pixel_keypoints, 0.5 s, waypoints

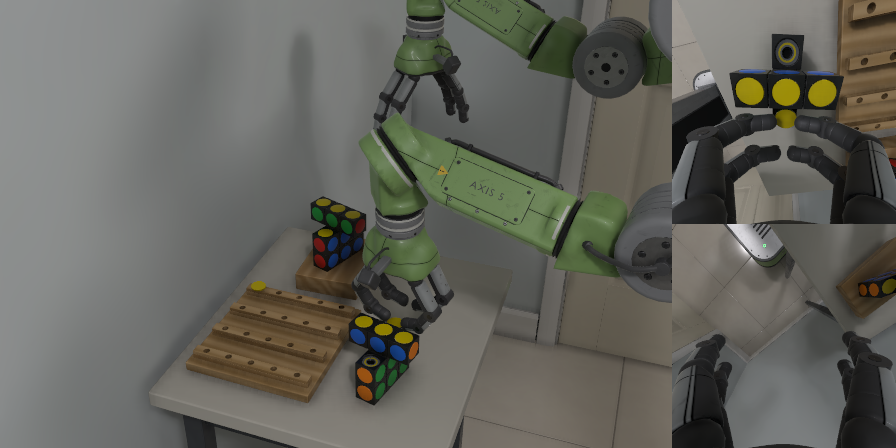R 143 -173 1345, 2 85 52, -87 27 -40, 126, tips 18 -74 147, 18 74 147, -18 74 147, -18 -74 147. L 90 124 1068, 8 81 58, -83 -27 49, 17, tips 18 18 130, 18 -15 131, -18 -10 129, -18 11 129. Base. Camera 1518, -2 -85 -52

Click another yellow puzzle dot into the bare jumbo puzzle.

R586242500m500500500 L565537502559639498574648505t500498499i500504498m500499500r500501500 B500500500
